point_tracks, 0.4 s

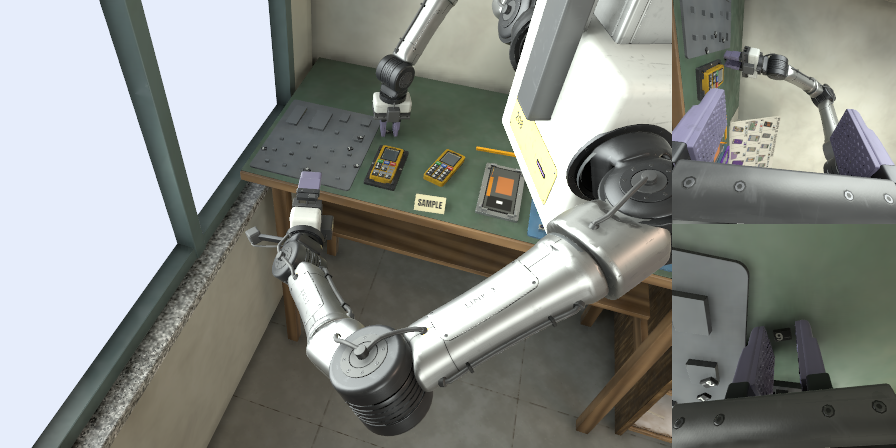R 145 -260 1466, -2 67 74, 100 -2 4, 23. L -48 -51 1047, 9 -74 67, 1 -67 -74, 94. Base. Camera 1787, 1 -67 -74
0: (392.3, 90.5, 1.377)
1: (380.3, 128.1, 1.465)
2: (395.8, 127.8, 1.467)
10: (302.8, 243.5, 0.967)
11: (310.0, 175.0, 1.005)
12: (311.1, 216.5, 1.089)
base: (0.000, 0.000, 0.000)

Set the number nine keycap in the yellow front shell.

0: (392.2, 91.0, 1.378)
1: (382.6, 128.5, 1.467)
2: (393.4, 128.3, 1.468)
